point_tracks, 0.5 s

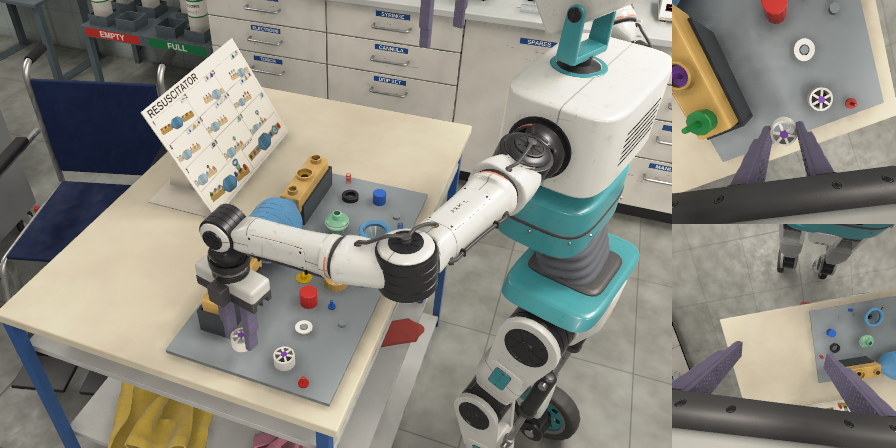R 241 -436 1464, 1 77 64, -64 49 -59, 128. L -173 205 1182, 1 77 64, 82 36 -45, 38. Base. Camera 984, -1 -77 -64
0: (446.7, -23.2, 1.387)
1: (458.6, 20.4, 1.507)
2: (423.0, 41.3, 1.420)
10: (233.1, 288.9, 1.106)
11: (252.4, 342.1, 1.170)
12: (228.6, 328.3, 1.195)
base: (0.000, 0.000, 0.000)

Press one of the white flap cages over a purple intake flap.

0: (446.7, -23.2, 1.387)
1: (458.5, 20.4, 1.507)
2: (422.9, 41.2, 1.420)
10: (221.0, 217.9, 1.113)
11: (239.0, 273.6, 1.178)
12: (219.2, 263.2, 1.200)
